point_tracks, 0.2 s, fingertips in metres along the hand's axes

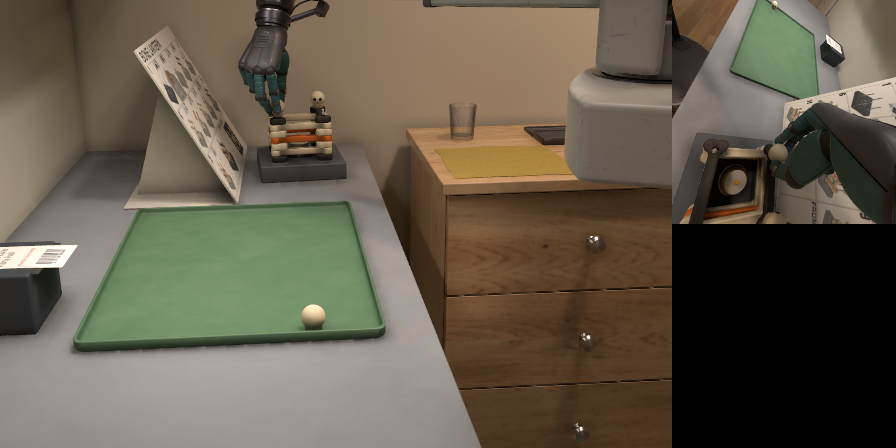R -110 -223 1596, 10 86 51, -35 51 -79, 19, tips 14 29 122, 24 64 123, 6 63 123, -8 29 69, -16 30 60. Base. Camera 431, -2 -95 -31
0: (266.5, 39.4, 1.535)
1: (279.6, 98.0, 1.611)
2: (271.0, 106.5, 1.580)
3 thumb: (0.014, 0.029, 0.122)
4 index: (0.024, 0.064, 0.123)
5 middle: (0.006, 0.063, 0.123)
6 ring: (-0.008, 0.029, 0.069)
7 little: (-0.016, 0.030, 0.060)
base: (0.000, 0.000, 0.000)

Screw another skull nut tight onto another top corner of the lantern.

0: (260.9, 38.8, 1.544)
1: (280.5, 99.9, 1.603)
2: (269.9, 104.4, 1.590)
3 thumb: (0.018, 0.045, 0.116)
4 index: (0.022, 0.055, 0.121)
5 middle: (0.005, 0.056, 0.120)
6 ring: (-0.008, 0.028, 0.065)
7 little: (-0.016, 0.030, 0.058)
